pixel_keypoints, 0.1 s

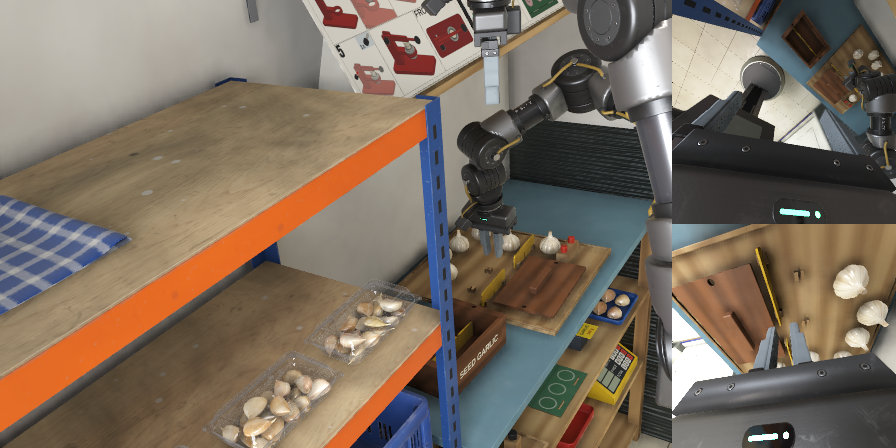R 361 60 1670, 22 79 57, -81 -18 56, 18. L 241 -217 1128, 12 88 45, 17 -47 87, 110. Base. Camera 1811, -12 -88 -45

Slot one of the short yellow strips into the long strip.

R653489497665554497650549497 L651173500 B500500500
